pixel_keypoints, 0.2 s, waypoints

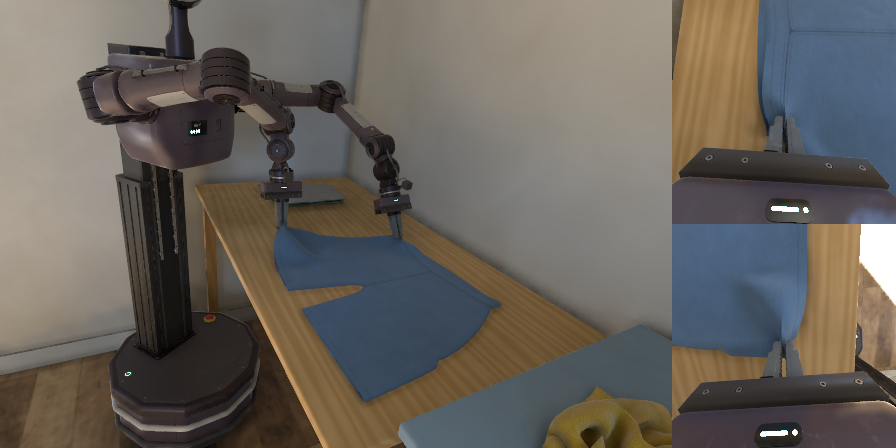R -159 -6 1119, -3 96 27, -90 9 -43, 5. L 196 33 1216, 17 98 0, -90 16 -41, 4. Base. Camera 528, 9 -92 -39

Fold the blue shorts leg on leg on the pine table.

R447426481452487487441488484 L555454490559511497563510493 B500500500
